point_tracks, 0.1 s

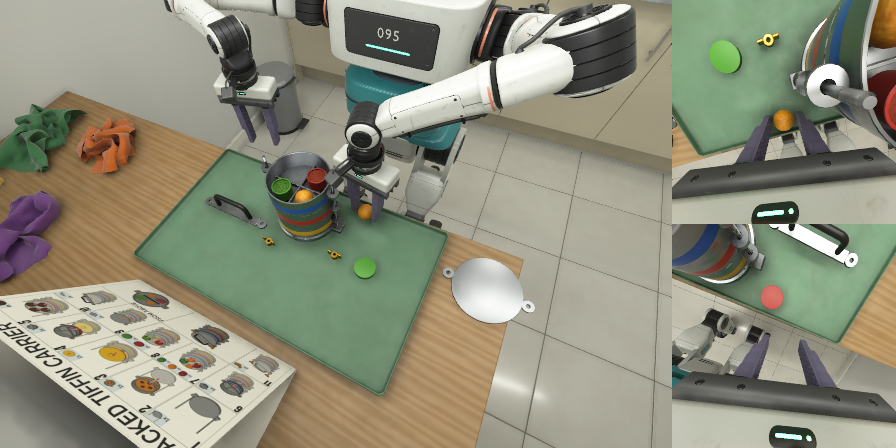R -184 -221 848, 8 51 85, -97 -16 18, 55. L 70 -33 777, 8 51 85, -80 -48 36, 47. Base. Camera 679, -7 -51 -85
0: (249.1, 97.4, 0.746)
1: (276.8, 138.2, 0.841)
2: (249.7, 135.0, 0.855)
10: (364.7, 176.8, 0.674)
11: (353.1, 202.5, 0.789)
12: (376.7, 215.9, 0.765)
base: (0.000, 0.000, 0.000)

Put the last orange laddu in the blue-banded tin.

0: (249.0, 97.4, 0.746)
1: (276.8, 138.2, 0.841)
2: (249.7, 135.0, 0.855)
10: (364.7, 176.4, 0.674)
11: (355.1, 203.4, 0.786)
12: (374.5, 214.4, 0.767)
